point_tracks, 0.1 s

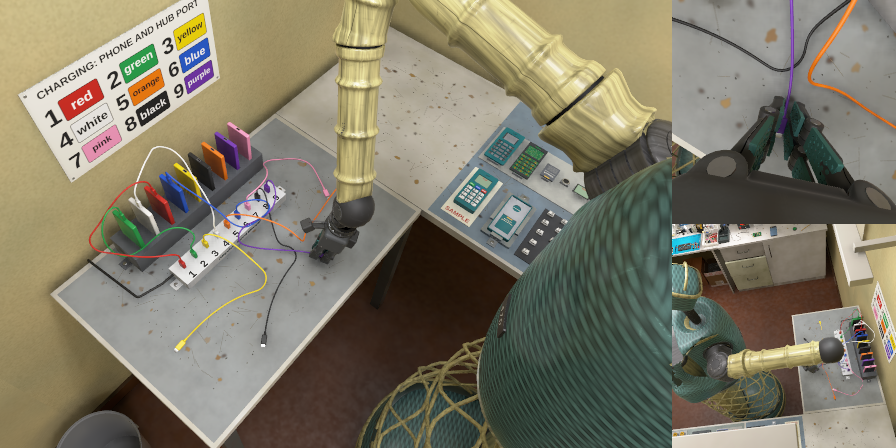R -35 70 1248, -30 45 84, 26 -81 53, 12. Camera 1117, 7 -53 -84
0: (335.7, 230.2, 1.147)
1: (318.8, 257.2, 1.239)
2: (322.4, 246.4, 1.256)

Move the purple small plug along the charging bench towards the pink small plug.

0: (335.7, 229.9, 1.146)
1: (318.2, 258.8, 1.236)
2: (323.0, 244.4, 1.258)
